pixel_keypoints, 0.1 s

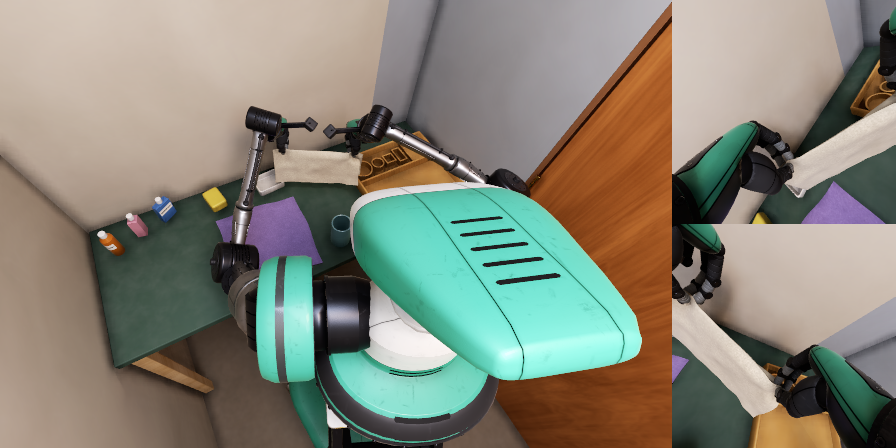R 50 -204 978, -3 53 85, -18 -84 51, 0, tips 16 42 122, 24 57 125, 6 56 124, -11 43 56, -22 42 51. L -151 -210 972, -3 53 85, 3 85 -52, 1, tips 17 -42 122, 24 -59 125, 6 -57 124, -10 -43 56, -22 -42 51. Base. Camera 940, 4 -53 -85

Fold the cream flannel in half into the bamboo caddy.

R541328525537381523535375523t501509497i498493498m499495498r500500500l500500500 L464332512467385514466380509t499492497i499506498m500504498r500500500l501501500
